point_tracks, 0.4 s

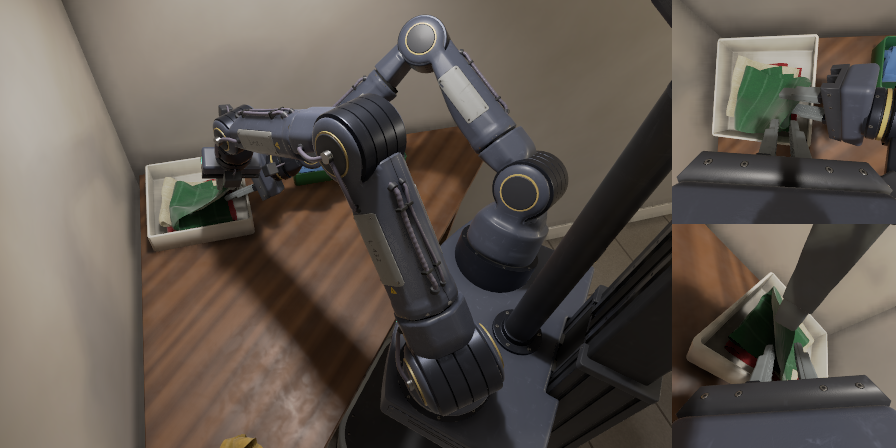R -250 -81 1093, -90 35 25, -41 -88 -24, 28. L -235 -87 1018, -31 34 89, 94 -4 34, 15. Base. Camera 889, 4 -62 -78
0: (271.4, 167.6, 1.063)
1: (230.8, 197.0, 1.099)
2: (221.0, 178.1, 1.087)
10: (231.4, 156.4, 0.911)
11: (233.4, 182.4, 1.024)
12: (216.6, 182.6, 1.012)
base: (0.000, 0.000, 0.000)

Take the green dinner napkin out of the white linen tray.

0: (271.5, 167.5, 1.064)
1: (230.5, 196.1, 1.098)
2: (221.5, 178.8, 1.088)
10: (231.4, 156.4, 0.911)
11: (233.5, 182.3, 1.024)
12: (216.7, 182.5, 1.012)
